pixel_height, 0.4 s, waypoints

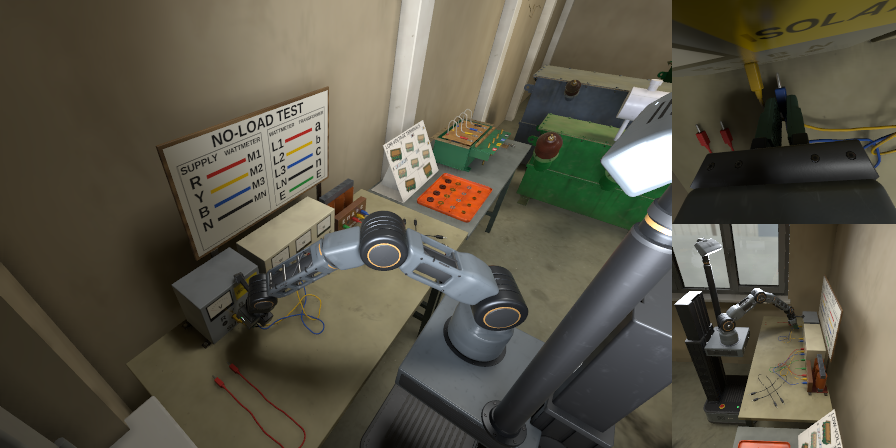R -228 812 571, -31 93 22, 61 1 79, 11. Base. Camera 872, 1 62 78, 100 -2 0

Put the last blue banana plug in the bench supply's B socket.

R252314062500500500489 B500500500
